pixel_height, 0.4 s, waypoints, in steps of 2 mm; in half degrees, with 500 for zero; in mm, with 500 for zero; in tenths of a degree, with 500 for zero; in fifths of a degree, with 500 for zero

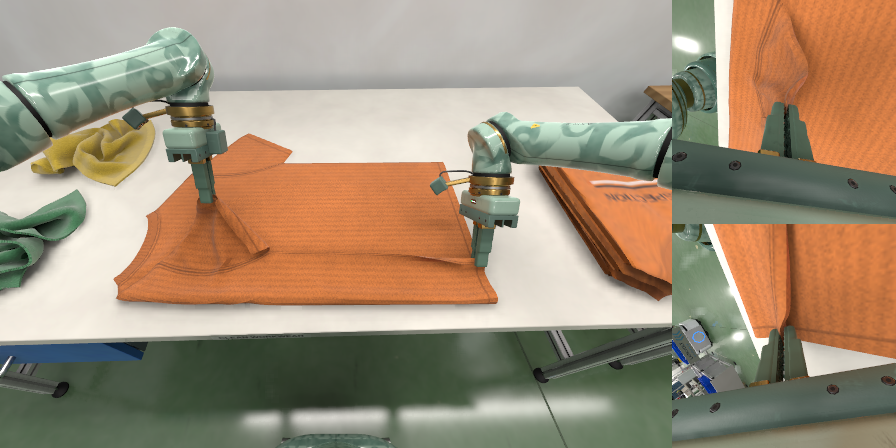R 265 450 270, -1 78 -62, 0 62 78, 4. L -235 374 358, -1 89 -45, 2 45 89, 3. Base. Head 0 52. Camera 1283, 0 79 61, 100 0 0

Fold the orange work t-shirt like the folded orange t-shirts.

R478258417500500500496 L215199439497500500497 B500500500 E499500
